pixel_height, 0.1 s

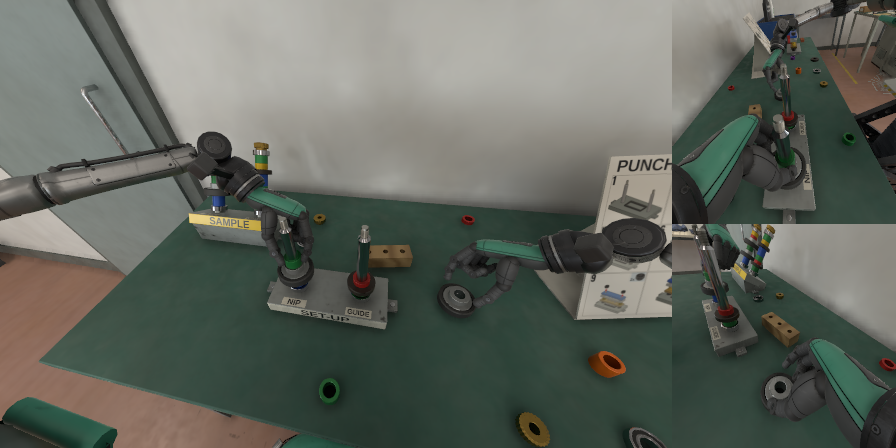R 233 391 239, -44 86 -25, -49 0 87, 33, tips 15 13 124, 15 80 125, 7 44 74, -10 40 65, -21 39 59. L -92 322 266, 7 86 -50, -99 0 -15, 15, tips 16 -26 124, 15 -67 125, 7 -45 64, -10 -43 56, -22 -41 51. Base. Head 13 33. Camera 447, -3 67 74, 100 4 0

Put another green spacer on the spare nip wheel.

R462288050500500500494t500505500i500495500m500500500r500500500l500500500 L292256124500500500485t500497500i500502500m500500500r500500500l500500500 B500500500
